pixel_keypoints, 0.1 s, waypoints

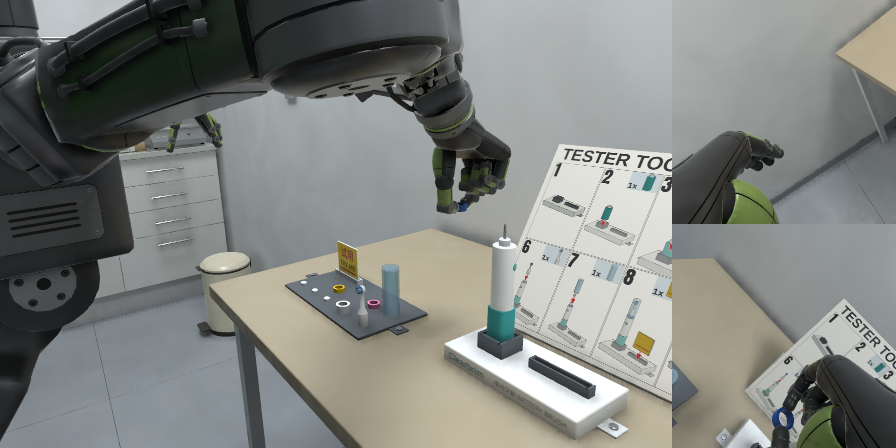R 166 -14 644, 6 95 30, 69 -26 67, 7, tips 18 31 106, 18 62 108, 6 45 63, -10 43 56, -22 42 51. L -343 -192 1180, 5 96 28, -84 19 -50, 96, tips 15 12 123, 21 -106 124, 4 -106 125, -13 -107 122, -28 -104 102. Base. Camera 379, -5 -96 -28

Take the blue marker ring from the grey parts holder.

R663333439657481447664476439t500503498i501494497m500499501r500500500l501499501 L352305500335385500382377500 B501500500
